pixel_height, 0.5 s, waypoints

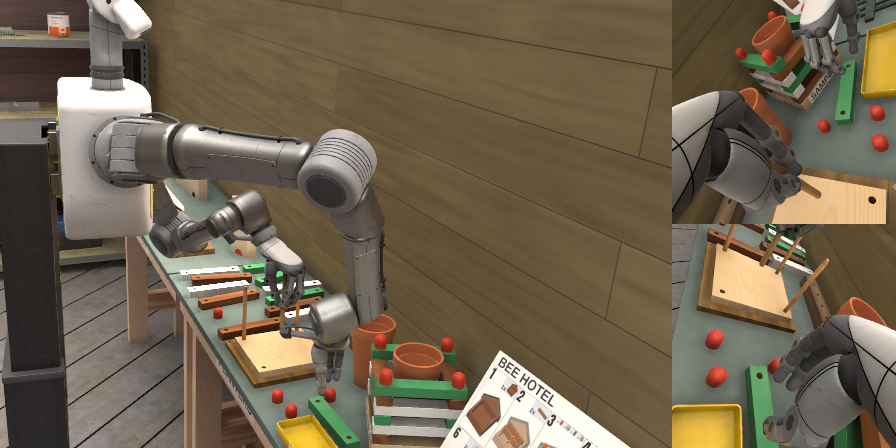R 25 812 1342, 0 100 0, 8 0 100, 35, tips 14 25 134, 25 76 135, 6 76 135, -11 77 131. L -76 741 1567, 1 100 0, -91 1 42, 0, tips 17 -41 134, 25 -54 135, 7 -59 136, -11 -51 132. Camera 926, 2 33 94, 100 -7 0

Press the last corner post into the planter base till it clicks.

R321381114500500500499t500500499i500500500m500500500r500500500 L264325139500500501500t499490497i499503499m500507497r500500500
